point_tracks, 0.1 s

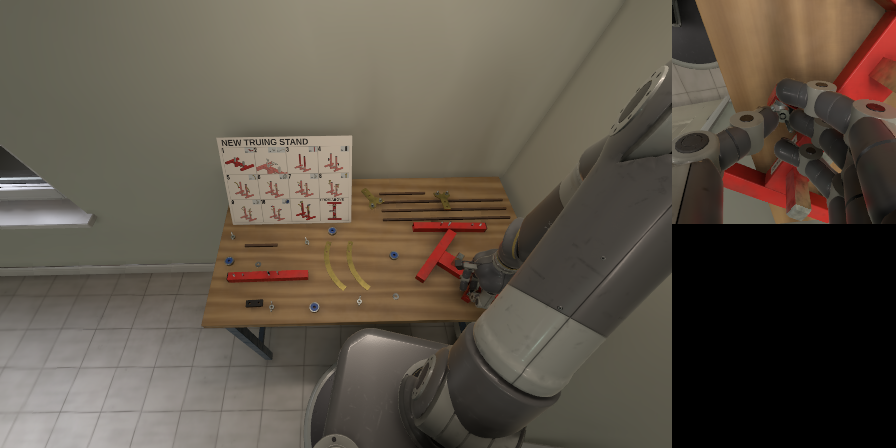R 398 188 826, 0 55 84, 21 -82 54, 9, tips 0 -17 176, 30 2 172, 0 15 178, -30 2 172. Base. Camera 860, 0 -55 -83
0: (492.8, 271.6, 0.726)
1: (474.0, 293.5, 0.818)
2: (473.5, 284.0, 0.834)
3: (0.000, -0.017, 0.176)
4: (0.030, 0.002, 0.172)
5: (0.000, 0.015, 0.178)
6: (-0.030, 0.002, 0.172)
base: (0.000, 0.000, 0.000)

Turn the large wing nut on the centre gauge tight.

0: (492.6, 271.8, 0.727)
1: (471.5, 292.5, 0.821)
2: (475.6, 285.2, 0.833)
3: (0.000, -0.016, 0.176)
4: (0.030, 0.002, 0.173)
